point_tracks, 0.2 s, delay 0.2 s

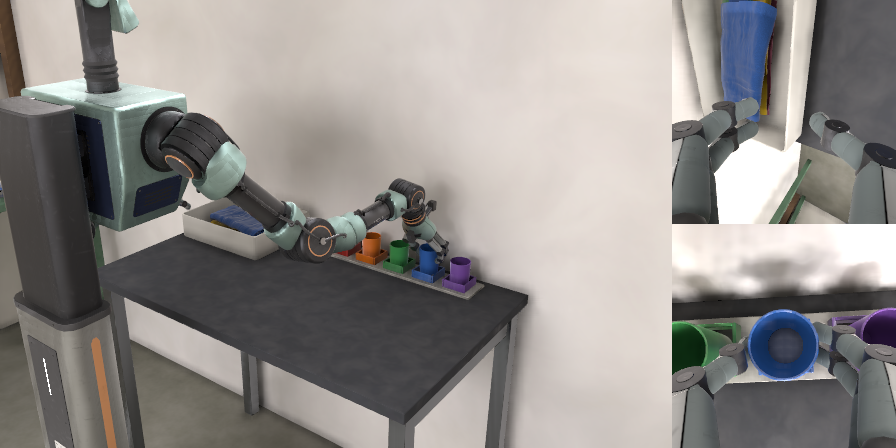R 245 77 1819, 33 62 71, 79 23 -57, 45, tips 0 -32 146, 12 30 146, -12 30 146. L -407 -78 1967, 35 66 67, -52 73 -44, 46, tips 0 32 145, 12 -31 146, -12 -31 147. Base. Camera 844, -1 -92 -38
0: (416.7, 223.9, 1.733)
1: (417.3, 248.9, 1.837)
2: (438.7, 255.1, 1.800)
3: (0.000, -0.032, 0.146)
4: (0.012, 0.030, 0.146)
5: (-0.012, 0.030, 0.146)
10: (171.4, 165.9, 1.887)
11: (185.6, 204.1, 1.953)
12: (199.7, 187.7, 1.982)
13: (0.000, 0.032, 0.145)
14: (0.012, -0.031, 0.146)
15: (-0.012, -0.031, 0.147)
base: (0.000, 0.000, 0.000)

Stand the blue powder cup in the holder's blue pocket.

0: (416.2, 228.7, 1.739)
1: (419.2, 254.1, 1.838)
2: (435.7, 258.9, 1.810)
3: (0.000, -0.023, 0.144)
4: (0.012, 0.023, 0.145)
5: (-0.012, 0.023, 0.145)
10: (171.4, 165.9, 1.887)
11: (185.7, 204.0, 1.953)
12: (199.8, 187.7, 1.982)
14: (0.012, -0.030, 0.147)
15: (-0.012, -0.031, 0.146)
